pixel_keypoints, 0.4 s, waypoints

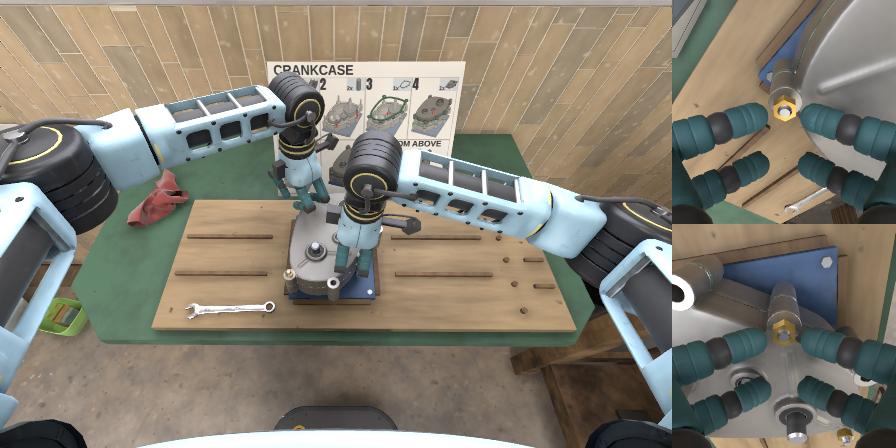R 30 53 567, -8 56 83, -15 81 -56, 18, tips 19 -17 109, 19 17 109, -19 16 109, -19 -16 109. L -75 -47 634, -7 61 79, 66 62 -42, 17, tips 19 17 109, 19 -17 109, -19 -17 109, -19 17 109. Base. Head 0 55. Camera 606, 0 -57 -82

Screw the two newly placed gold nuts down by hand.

R528491488510544476530564486t500499500i500501500m500501499r500500500 L466398497482465510461471478t500501500i500499500m500500500r500500500 B500500500 E500500
